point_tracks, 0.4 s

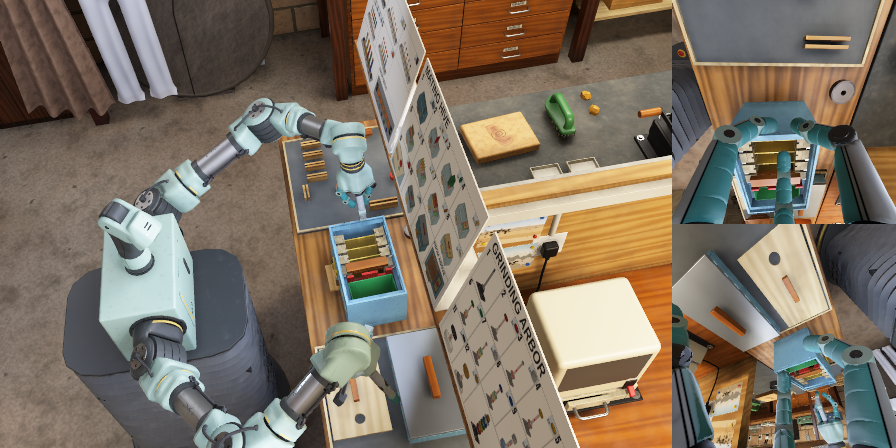R 53 281 1409, 14 27 95, -64 -71 29, 101, tips 0 -109 130, 29 16 146, -29 17 147. L 60 -50 1739, 13 62 77, 76 -57 33, 34, tips 0 17 146, 15 -8 146, -34 -20 147. Base. Camera 1527, -7 -60 -80
0: (354.0, 352.6, 1.294)
1: (379.4, 379.9, 1.391)
2: (341.7, 335.3, 1.426)
3: (0.000, -0.109, 0.130)
4: (0.029, 0.016, 0.146)
5: (-0.029, 0.017, 0.147)
10: (353.0, 172.3, 1.646)
11: (365.9, 198.0, 1.748)
12: (350.3, 209.6, 1.731)
13: (0.000, 0.017, 0.146)
14: (0.015, -0.008, 0.146)
15: (-0.034, -0.020, 0.147)
base: (0.000, 0.000, 0.000)

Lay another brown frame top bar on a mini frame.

0: (354.1, 352.5, 1.294)
1: (379.6, 379.9, 1.391)
2: (341.7, 335.2, 1.426)
3: (0.000, -0.110, 0.131)
4: (0.029, 0.017, 0.146)
5: (-0.028, 0.016, 0.147)
10: (342.3, 154.1, 1.748)
11: (353.6, 179.5, 1.850)
12: (337.9, 189.1, 1.834)
13: (0.000, 0.018, 0.146)
14: (0.016, -0.009, 0.146)
15: (-0.035, -0.020, 0.146)
